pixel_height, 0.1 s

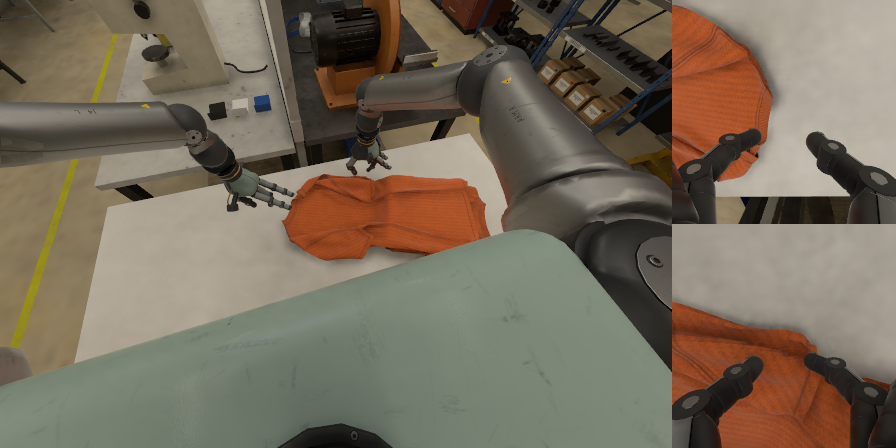R 101 677 563, 2 100 1, 96 -2 27, 36, tips 0 -28 145, 23 103 129, 0 26 147, -23 100 132. L -236 605 370, 21 98 -1, -97 21 9, 40, tips 0 29 145, 23 -103 129, 0 -28 147, -23 -103 129. Base. Camera 740, 0 90 44, 100 0 0

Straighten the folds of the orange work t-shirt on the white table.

R361170055500509499499t500501500i500500500m500500500r500503497 L260203135500500500501t500501500i500500500m500500500r500500500 B500500500
